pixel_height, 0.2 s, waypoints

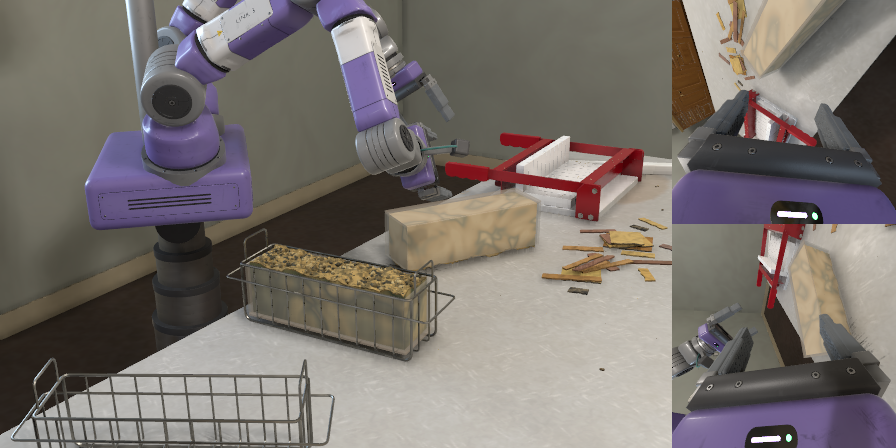R 156 412 1369, 42 40 81, 19 84 -51, 94. L 169 401 1619, 54 83 -14, -70 53 48, 94. Camera 629, -1 35 94, 100 4 0

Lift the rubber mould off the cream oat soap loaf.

R446157237527501510500 L438136213530517498500
